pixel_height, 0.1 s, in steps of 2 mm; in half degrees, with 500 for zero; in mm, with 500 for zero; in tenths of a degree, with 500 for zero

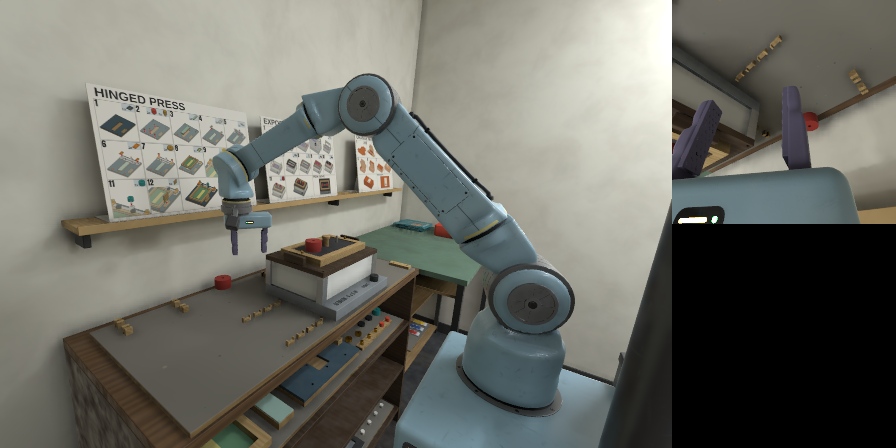R -222 225 686, 0 100 0, -90 1 -43, 56. Base. Camera 1254, 1 21 98, 100 -6 0

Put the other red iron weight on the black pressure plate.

R236249512501498502500 B500500500
